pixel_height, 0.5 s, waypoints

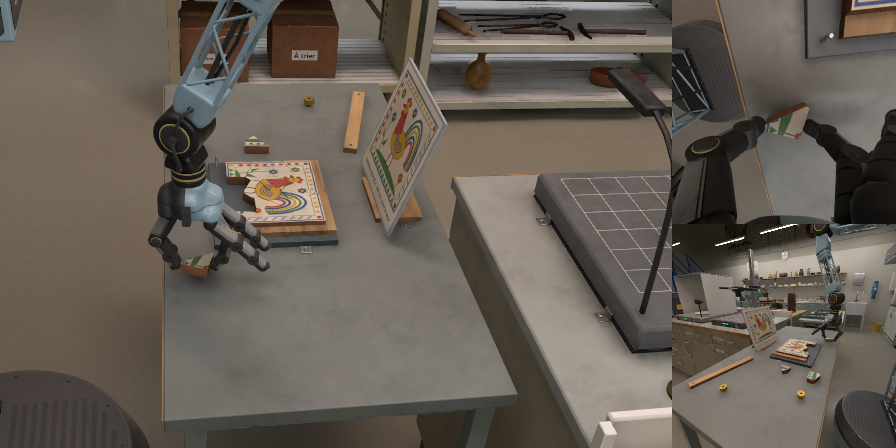R -190 969 1221, 3 100 0, 100 -3 1, 48, tips 0 -37 176, 30 126 156, 0 35 178, -30 126 155. Base. Camera 1013, 4 58 81, 100 -7 0

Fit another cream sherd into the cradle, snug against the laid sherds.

R205209095500483500486t500504499i500499501m500492499r500500500
